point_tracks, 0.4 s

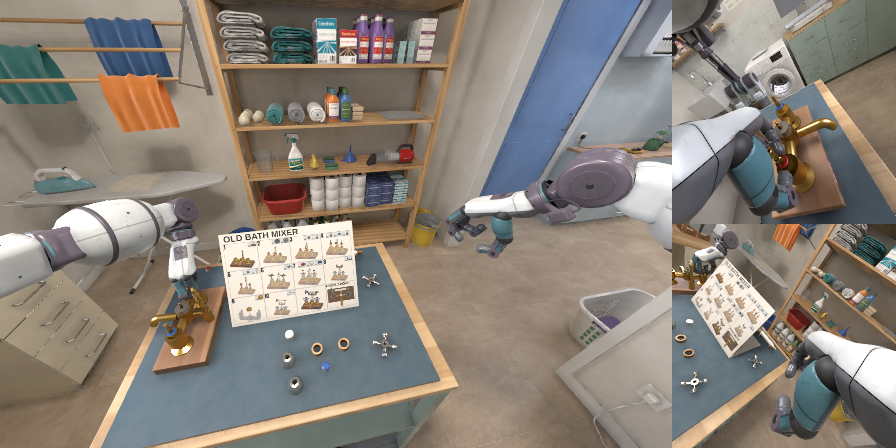R 334 54 562, -2 81 59, -60 -48 64, 18, tips 24 31 133, 26 85 135, 9 55 92. L -462 211 727, 0 81 58, -39 -54 75, 16, tips 24 -31 133, 27 -80 135, 9 -54 85. Base. Camera 708, 0 -81 -59
0: (488.3, 203.5, 0.491)
1: (475.8, 248.8, 0.549)
2: (460.9, 240.5, 0.574)
3: (0.024, 0.031, 0.133)
4: (0.026, 0.085, 0.135)
5: (0.009, 0.055, 0.092)
10: (177.7, 261.9, 0.657)
11: (193.2, 284.0, 0.740)
12: (192.3, 292.4, 0.714)
13: (0.024, -0.031, 0.133)
14: (0.027, -0.080, 0.135)
15: (0.009, -0.054, 0.085)
base: (0.000, 0.000, 0.000)

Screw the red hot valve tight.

0: (488.4, 203.3, 0.490)
1: (475.9, 248.7, 0.549)
2: (460.9, 240.5, 0.573)
5: (0.009, 0.055, 0.093)
10: (177.0, 261.1, 0.659)
11: (187.6, 286.0, 0.734)
12: (197.2, 288.5, 0.726)
13: (0.024, -0.032, 0.133)
14: (0.026, -0.085, 0.135)
15: (0.009, -0.054, 0.091)
